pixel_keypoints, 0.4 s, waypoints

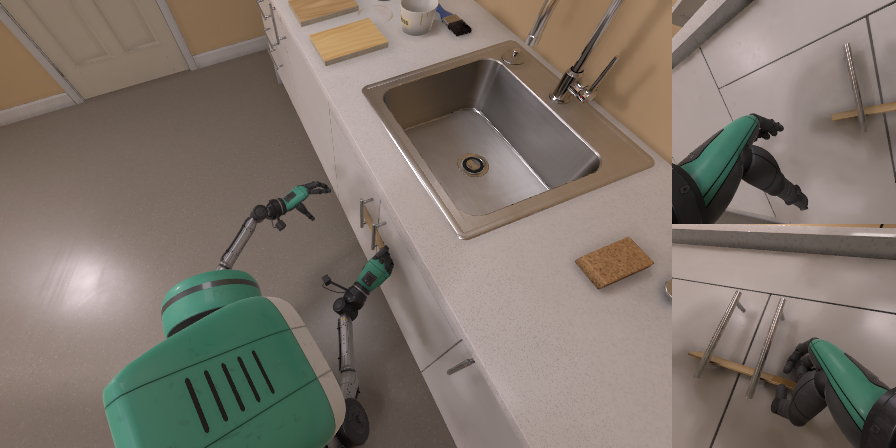R 154 88 1083, 50 -50 70, 37 -61 -70, 10, tips 18 29 107, 18 63 108, 6 45 63, -10 43 56, -22 41 50. L -58 -71 1196, 70 22 68, -48 85 21, 96, tips 15 12 123, 21 -106 124, 4 -106 125, -12 -107 122, -28 -104 102. Camera 1552, -7 -50 -86

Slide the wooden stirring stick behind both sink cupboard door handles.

R527577495540549502548536489t497486502i498516500m500500507r500498504l501498505 L457455500t500500500i500500500r500500500
